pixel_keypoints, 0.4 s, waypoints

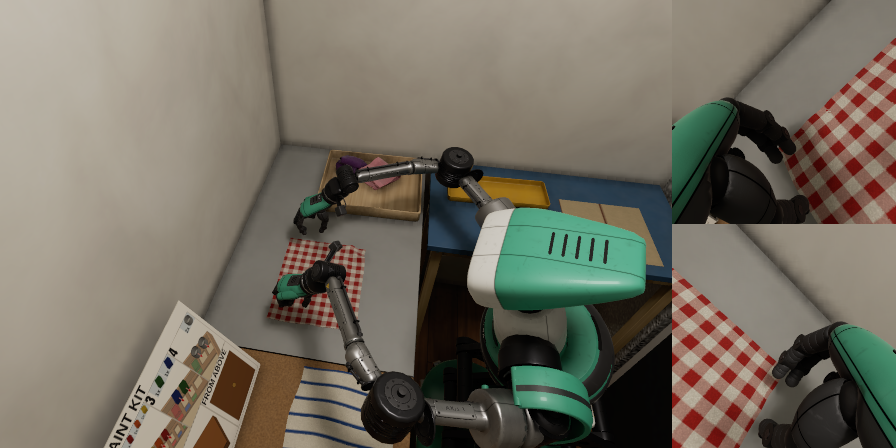R -73 17 1332, 0 68 73, -100 0 0, 38, tips 15 20 124, 23 73 126, 6 74 125, -10 40 66, -22 39 60. L -110 208 1153, 0 68 74, 94 25 -23, 38, tips 15 -21 124, 24 -73 126, 6 -73 125, -10 -40 66, -22 -39 60. Base. Camera 1861, 0 -68 -73

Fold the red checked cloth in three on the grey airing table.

R476490531485528529470528529t500500500i500500500m500500501r500499500l500500500 L457596539469636536451627536t500500500i500501500m500501500r500500500l500500500
